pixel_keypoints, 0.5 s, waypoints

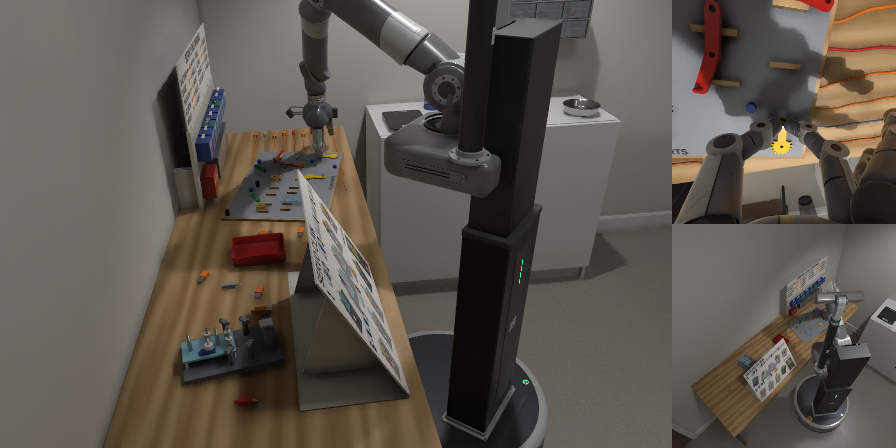R -54 -248 1886, 4 82 56, 6 -57 82, 2, tips 0 -15 176, 30 124 157, 0 10 179, -30 122 159. Base. Camera 1611, -4 -87 -50

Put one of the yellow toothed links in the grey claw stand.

R481332495483383498483380493t500508496i500490508m500486493r500490508 B500500500
